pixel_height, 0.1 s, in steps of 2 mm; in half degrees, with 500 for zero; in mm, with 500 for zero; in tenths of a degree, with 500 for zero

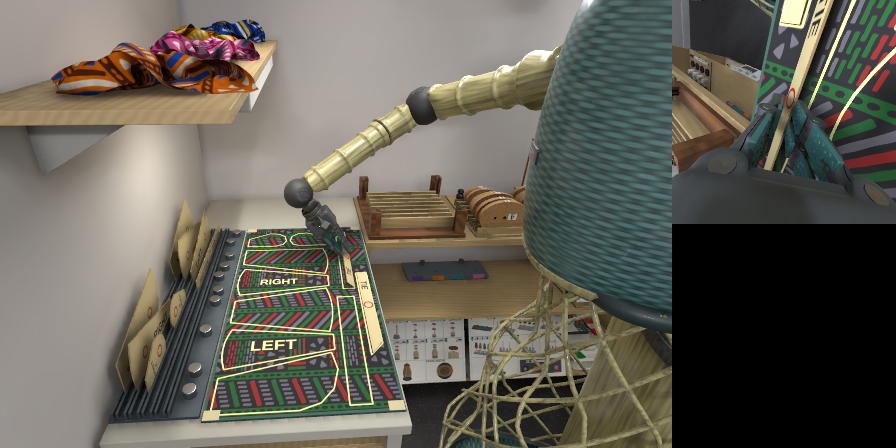R 28 676 1106, 57 82 4, -82 57 -6, 15. Base. Camera 1490, 1 47 88, 100 -1 0

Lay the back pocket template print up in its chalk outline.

R340247407500500500500 B500500500
